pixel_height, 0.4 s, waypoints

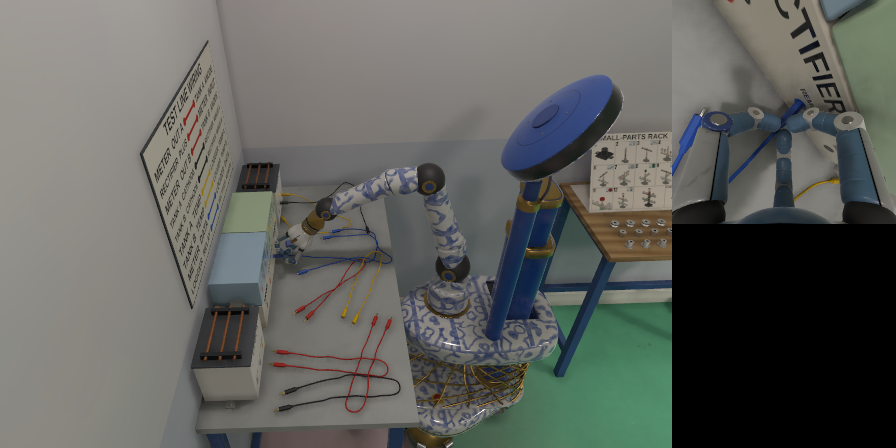R -215 1096 1201, -63 78 2, -36 -31 88, 8, tips 0 -13 132, 10 6 131, -10 6 132. Base. Camera 1134, -2 63 78, 100 3 0

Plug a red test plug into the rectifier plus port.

R299243084499500496516t500494501i507504502m493504501 B500500500
